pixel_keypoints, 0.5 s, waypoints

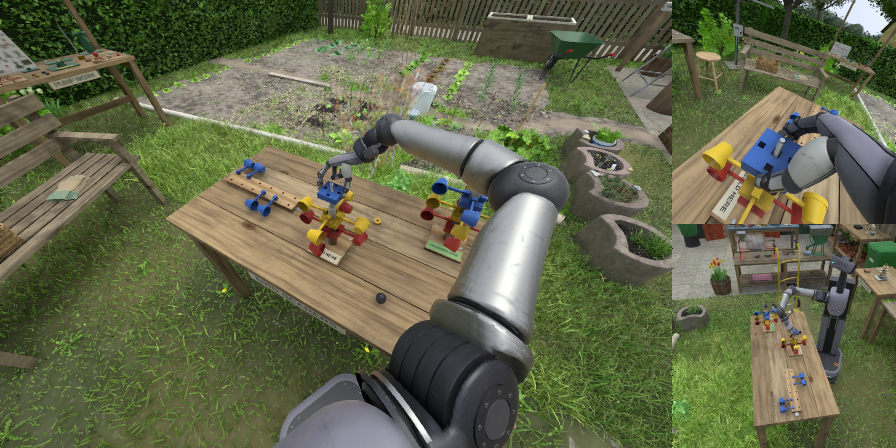R -11 -91 597, -25 89 37, -87 -37 32, 53, tips 13 5 104, 20 71 106, 5 71 105, -8 36 47. Base. Head -33 50. Camera 646, 0 -64 -77

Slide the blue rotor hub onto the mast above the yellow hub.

R507402558504471558486460549t500511500i500495500m500493499r500500500 B500500500 E501500
